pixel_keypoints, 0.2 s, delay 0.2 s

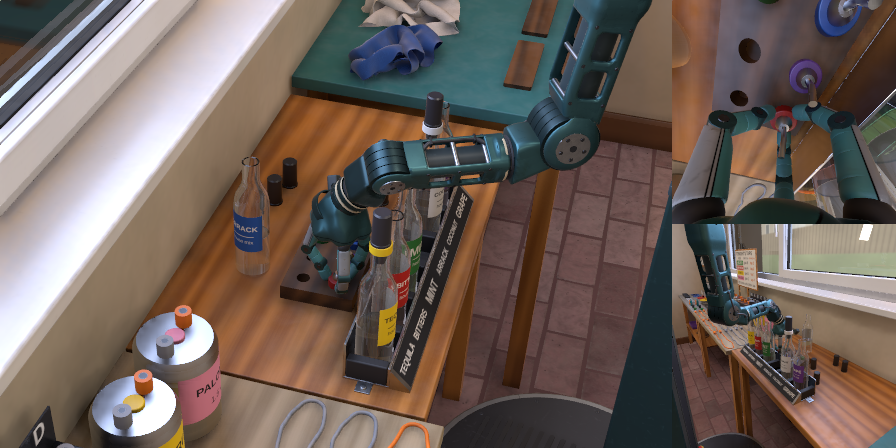R 4 84 1759, -3 80 60, 92 26 -30, 25, tips 0 -20 151, 17 10 152, -19 11 152. Base. Camera 1174, 3 -80 -60

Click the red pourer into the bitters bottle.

R506422468495513469514520471t500525486i467481475m534481476 B500500500
